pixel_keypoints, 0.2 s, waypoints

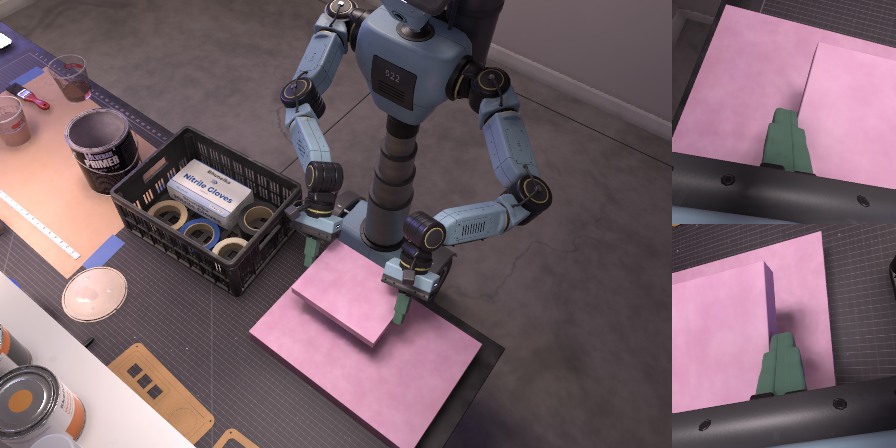R -62 88 1329, -17 93 32, -86 -30 42, 0. L 139 207 1244, -22 92 32, -85 -34 40, 0. Camera 1294, 3 -59 -81

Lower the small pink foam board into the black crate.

R470460493465533494458529494 L560538497540607499550615497
